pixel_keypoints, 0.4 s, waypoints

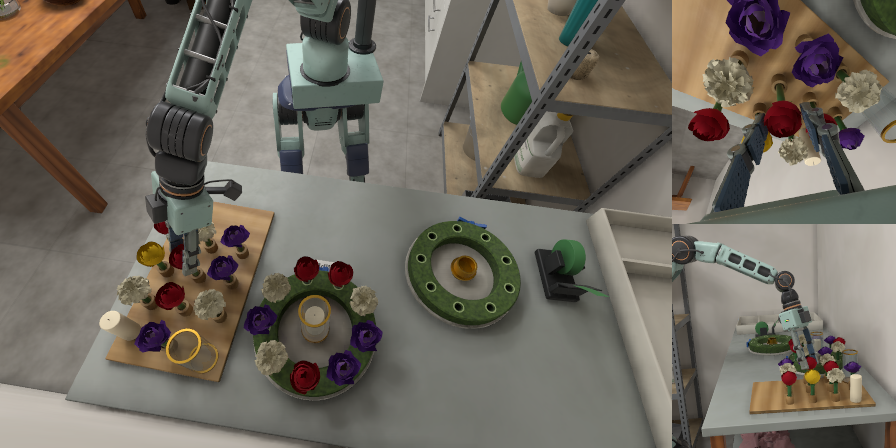R -298 60 644, -31 66 68, 62 69 -39, 48. Base. Camera 716, 4 -53 -85

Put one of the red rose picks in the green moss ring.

R342434378336493393352529394 B500500500
